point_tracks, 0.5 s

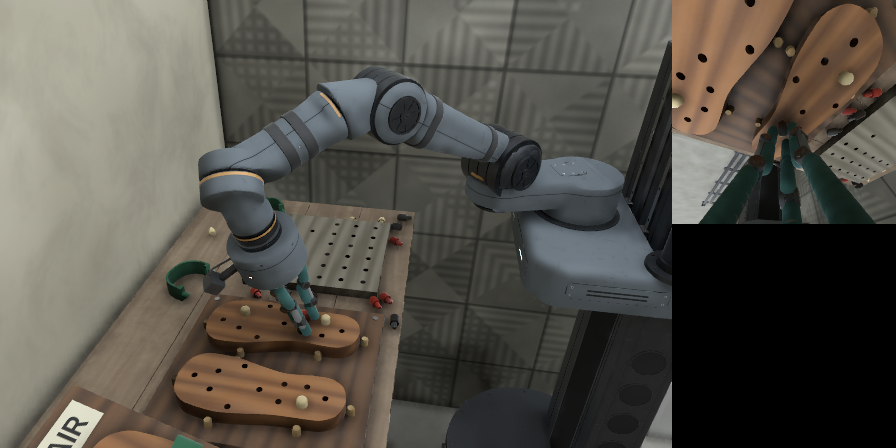R -51 153 876, 27 69 67, -88 -10 46, 19. Camera 648, 0 -84 -54
0: (278.1, 270.5, 0.796)
1: (313.6, 320.4, 0.867)
2: (293.0, 316.0, 0.885)

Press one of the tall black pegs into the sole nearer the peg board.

0: (278.5, 276.9, 0.802)
1: (311.6, 325.6, 0.875)
2: (295.1, 322.0, 0.889)
